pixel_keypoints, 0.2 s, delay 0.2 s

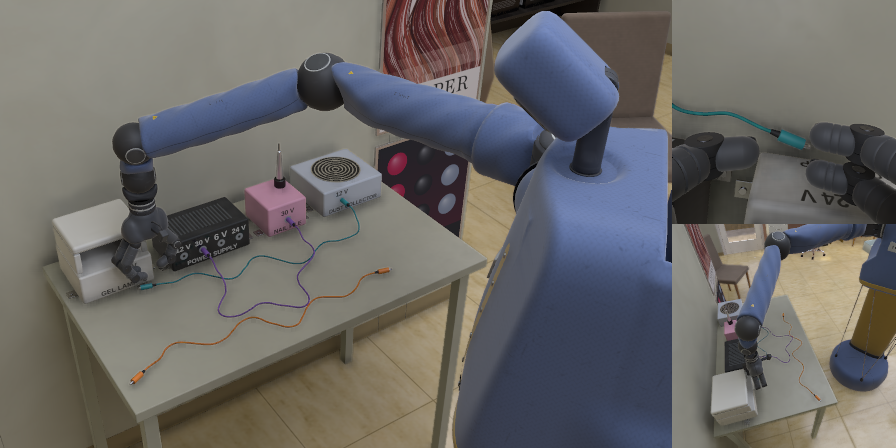R -442 113 1948, -2 83 56, -75 36 -56, 35, tips 0 -30 159, 15 28 160, -15 28 160. Base. Camera 1257, 2 -83 -56

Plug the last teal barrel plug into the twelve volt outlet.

R308515502321571501304583503t500500500i500500500m500500500 B500500500
